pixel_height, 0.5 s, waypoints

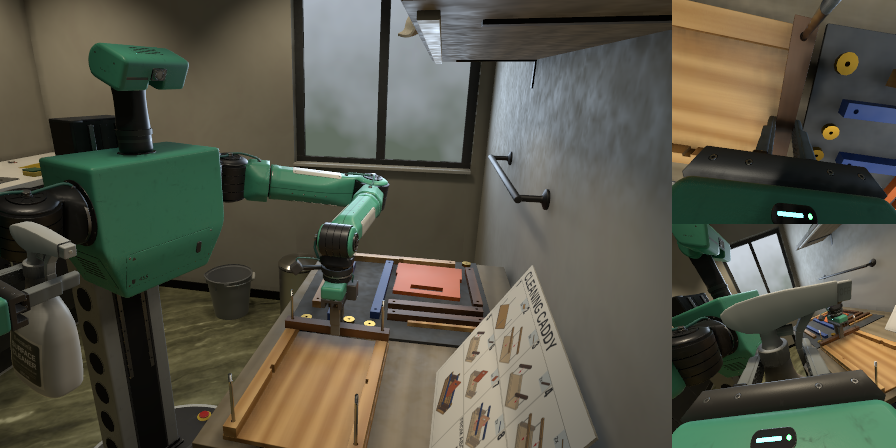R -404 268 584, 44 1 90, 89 17 -43, 51. L 5 533 881, 0 100 0, 23 0 97, 23. Base. Camera 581, 0 31 95, 100 0 0

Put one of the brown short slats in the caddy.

R055272313500500500495 L336325048500500500515 B500500500
